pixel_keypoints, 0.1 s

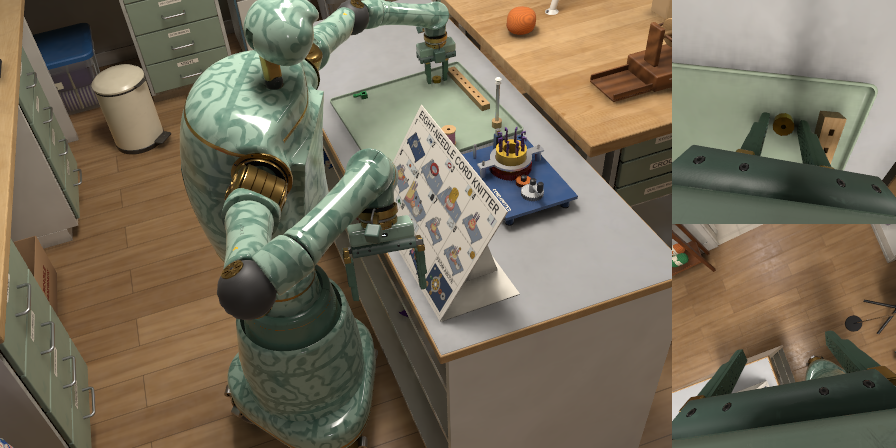R 93 112 1279, 16 94 31, -98 17 -3, 110. L 314 -456 2243, 13 73 68, 97 -23 6, 40. Base. Camera 1241, -12 -73 -68

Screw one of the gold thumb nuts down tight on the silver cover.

R542498500 L598229500604279500593283501 B500500500
